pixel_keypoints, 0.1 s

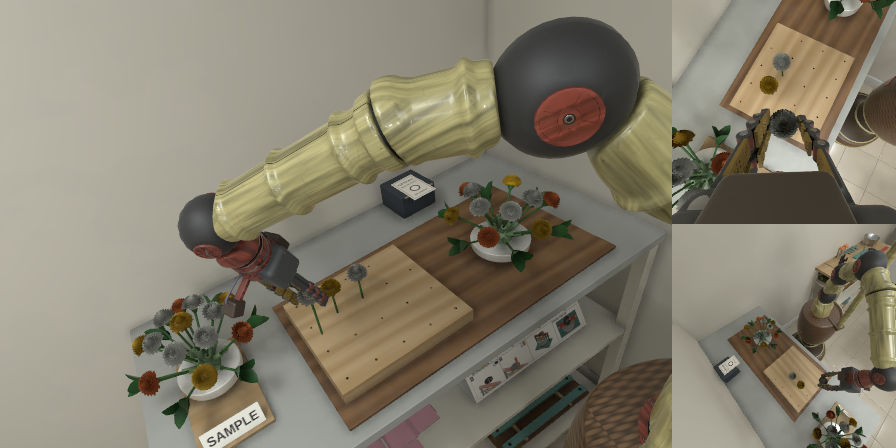R -52 128 773, 40 46 80, 84 16 -51, 44. Base. Camera 761, -20 -78 -59

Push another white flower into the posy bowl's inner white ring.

R447555505467587501491598507 B500500500
